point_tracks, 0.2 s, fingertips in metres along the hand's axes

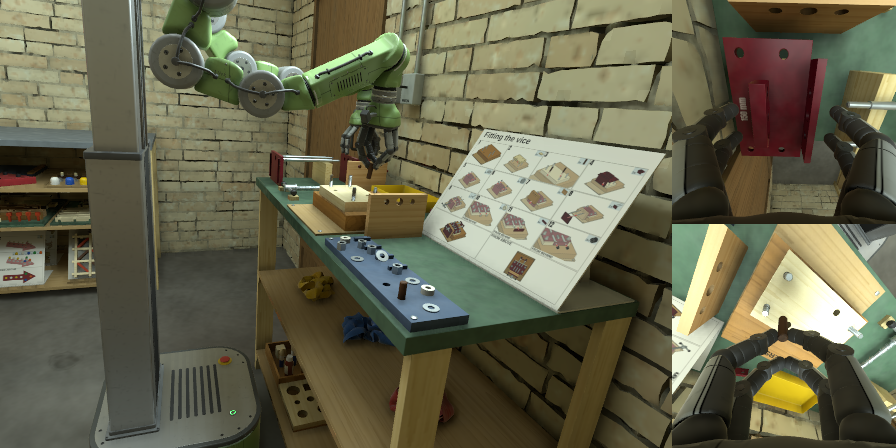R 100 -157 1034, -9 91 41, -84 -29 46, 7, tips 18 -12 146, 18 11 146, -18 6 145, -18 -5 146. L 90 -277 1543, -8 95 29, -93 3 -37, 102, tips 18 59 147, 18 -59 147, -18 -59 147, -18 58 146. Base. Camera 1153, 8 -95 -29
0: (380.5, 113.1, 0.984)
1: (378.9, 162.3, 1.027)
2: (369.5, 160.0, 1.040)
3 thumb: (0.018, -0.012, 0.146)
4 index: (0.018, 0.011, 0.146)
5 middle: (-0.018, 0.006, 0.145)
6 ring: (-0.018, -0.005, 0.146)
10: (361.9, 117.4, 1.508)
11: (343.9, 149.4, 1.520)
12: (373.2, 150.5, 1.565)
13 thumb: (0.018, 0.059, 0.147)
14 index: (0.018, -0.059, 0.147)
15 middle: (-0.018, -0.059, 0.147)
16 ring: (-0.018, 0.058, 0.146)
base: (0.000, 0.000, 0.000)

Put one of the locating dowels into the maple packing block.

0: (358.3, 114.7, 1.016)
1: (361.1, 162.0, 1.061)
2: (355.3, 160.7, 1.073)
3 thumb: (0.018, -0.003, 0.143)
4 index: (0.018, -0.003, 0.141)
5 middle: (-0.018, -0.005, 0.140)
6 ring: (-0.018, 0.006, 0.140)
10: (361.7, 117.5, 1.508)
11: (343.8, 149.5, 1.520)
12: (372.9, 150.5, 1.565)
14 index: (0.018, -0.059, 0.146)
15 middle: (-0.018, -0.059, 0.146)
16 ring: (-0.018, 0.059, 0.146)
